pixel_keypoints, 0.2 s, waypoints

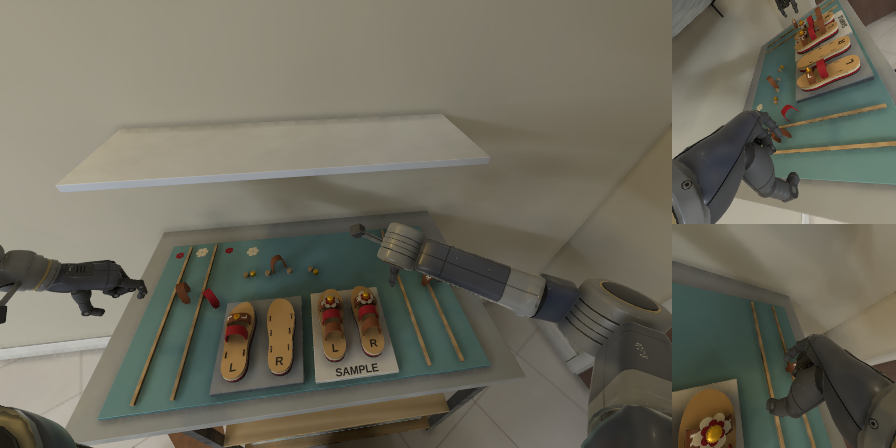R 162 121 673, 0 73 68, 54 -57 62, 44, tips 15 7 124, 15 87 126, 7 44 74, -10 40 66, -21 39 60. L -479 179 585, 0 73 68, -85 36 -39, 41, tips 15 -9 116, 15 -85 117, 6 -43 74, -10 -40 66, -21 -39 60. Base. Camera 670, 0 -73 -68

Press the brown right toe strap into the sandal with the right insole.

R580519520564579518577555517t500500500i500500500m500500499r500500500l500501500 L252569501268629498304608503t500500500i500500500m500500500r500500500l501500499 B500500500
